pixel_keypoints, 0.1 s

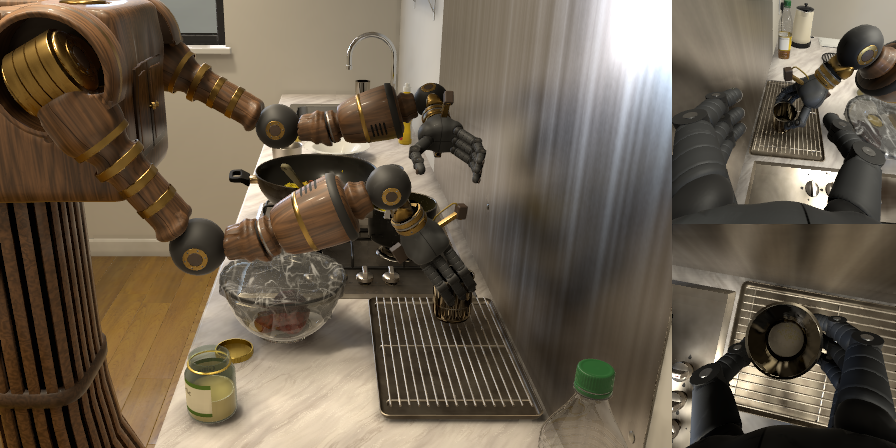R 210 108 1260, 52 73 44, 27 36 -90, 64, tips 0 -41 145, 23 37 146, 0 41 146, -23 36 146. L 218 -109 1325, 5 68 -73, -100 1 -5, 93, tips 0 56 145, 23 -55 147, 0 -54 147, -23 -55 147. Camera 647, 1 -93 -36

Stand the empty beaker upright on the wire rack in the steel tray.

R583516499605575494621598504t500535489i500480496m500478496r500480495 L602360498581415498642414498t500500500i500500500m500500500r500500500
